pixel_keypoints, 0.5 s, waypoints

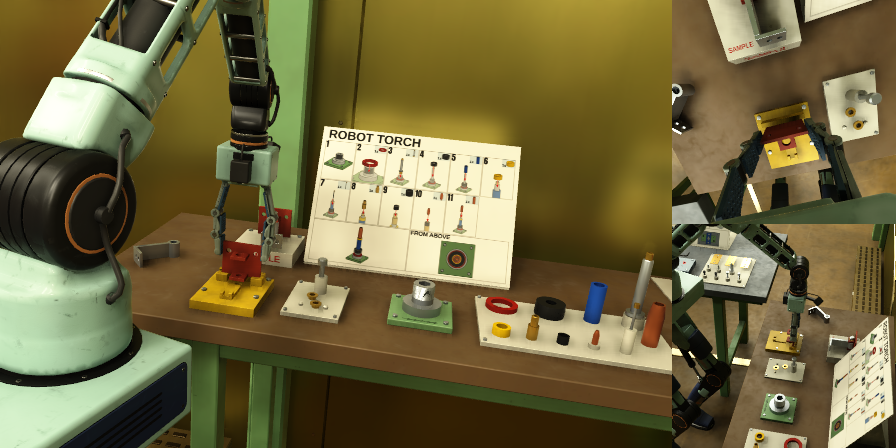R -167 39 1121, -10 95 30, 98 14 -11, 71. Camera 472, 9 -95 -30

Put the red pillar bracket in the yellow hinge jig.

R409445503383536503427544504
